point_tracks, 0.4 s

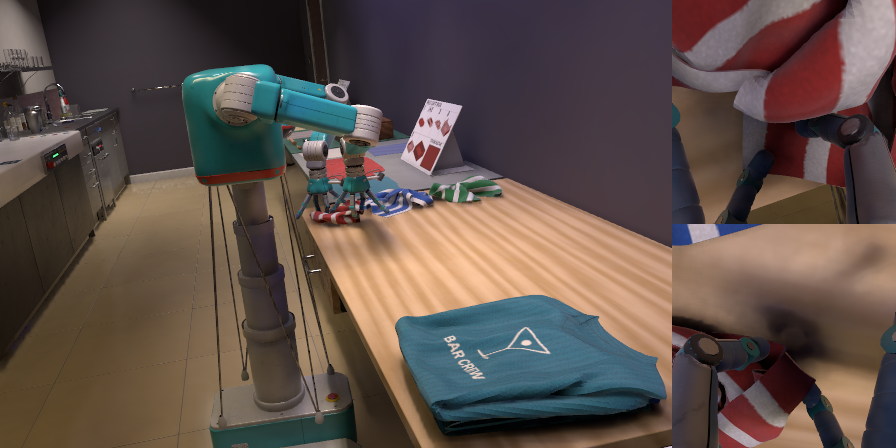R 72 -33 1916, 10 95 30, -38 31 -87, 30, tips 0 -23 121, 95 0 110, 0 21 121, -92 0 112. L -46 -36 2038, 10 95 30, 45 22 -86, 27, tips 0 20 122, 96 0 109, 0 -20 123, -92 0 112. Base. Camera 1357, -11 -95 -29
0: (354.5, 175.8, 1.880)
1: (360.5, 210.4, 1.937)
2: (354.9, 215.1, 1.894)
3: (0.000, -0.023, 0.121)
4: (0.095, 0.000, 0.110)
5: (0.000, 0.021, 0.121)
6: (-0.092, 0.000, 0.112)
10: (317.6, 177.8, 2.002)
11: (324.5, 213.8, 2.018)
12: (318.5, 210.9, 2.058)
13: (0.000, 0.020, 0.122)
14: (0.096, 0.000, 0.109)
15: (0.000, -0.020, 0.123)
16: (-0.092, 0.000, 0.112)
base: (0.000, 0.000, 0.000)

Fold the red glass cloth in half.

0: (354.5, 175.9, 1.880)
1: (361.0, 210.0, 1.942)
2: (354.4, 215.6, 1.889)
3: (0.000, -0.027, 0.123)
4: (0.096, 0.000, 0.108)
5: (0.000, 0.026, 0.123)
6: (-0.096, 0.000, 0.108)
10: (318.0, 177.7, 2.002)
11: (325.4, 214.1, 2.014)
12: (318.2, 210.6, 2.063)
13: (0.000, 0.026, 0.124)
14: (0.096, 0.000, 0.108)
15: (0.000, -0.025, 0.124)
16: (-0.096, 0.000, 0.109)
base: (0.000, 0.000, -0.001)
